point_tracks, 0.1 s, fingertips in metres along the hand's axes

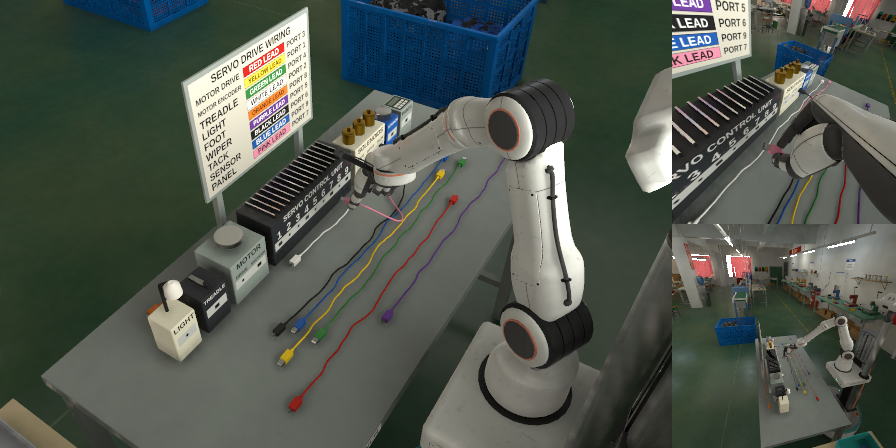R 49 -65 1531, -36 60 71, 30 -65 70, 2, tips 22 49 177, 24 80 179, 9 64 89, -14 61 79, -31 60 72. Base. Camera 1095, -1 -74 -67
0: (373.7, 165.5, 1.445)
1: (353.3, 200.1, 1.523)
2: (355.7, 194.7, 1.538)
3 thumb: (0.022, 0.049, 0.177)
4 index: (0.024, 0.080, 0.179)
5 middle: (0.009, 0.064, 0.089)
6 ring: (-0.014, 0.061, 0.079)
7 little: (-0.031, 0.060, 0.072)
base: (0.000, 0.000, 0.000)

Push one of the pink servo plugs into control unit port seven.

0: (376.1, 163.9, 1.453)
1: (356.2, 196.3, 1.537)
2: (359.5, 191.7, 1.550)
3 thumb: (0.025, 0.070, 0.170)
4 index: (0.026, 0.059, 0.171)
6 ring: (-0.015, 0.060, 0.080)
7 little: (-0.030, 0.059, 0.072)
